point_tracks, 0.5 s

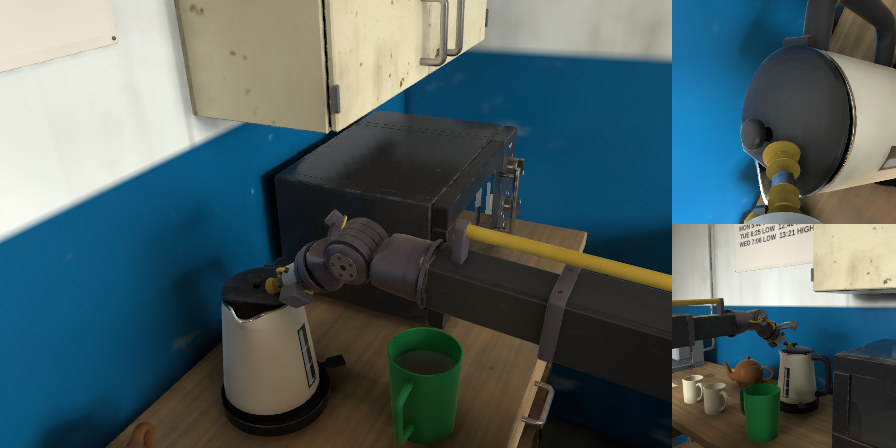R -95 94 870, -63 31 71, 76 42 50, 40. Camera 711, -5 -89 -46
0: (320.4, 265.5, 0.785)
1: (253.5, 279.0, 0.855)
2: (286.7, 293.8, 0.885)

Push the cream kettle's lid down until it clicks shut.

0: (319.6, 274.7, 0.793)
1: (253.8, 287.8, 0.863)
2: (286.9, 301.9, 0.893)
